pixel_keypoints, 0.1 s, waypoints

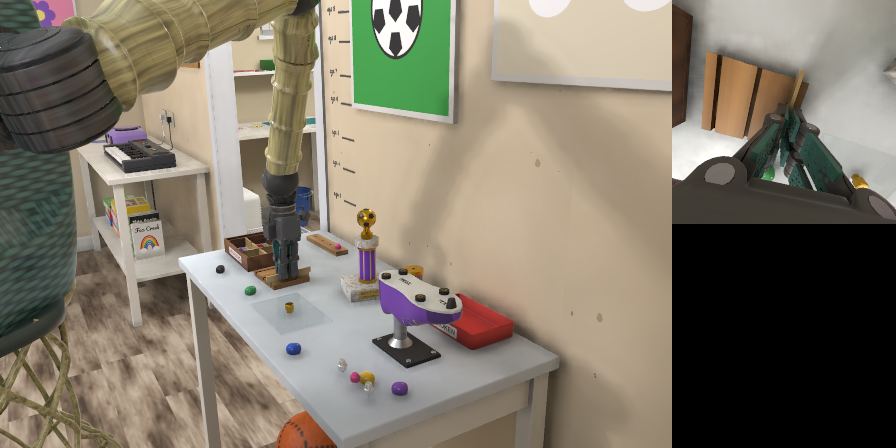R -122 115 1502, 4 96 29, 52 23 -82, 3. Base. Camera 1344, -3 -96 -29

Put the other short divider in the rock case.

R446486498448555496450557500 B500500500
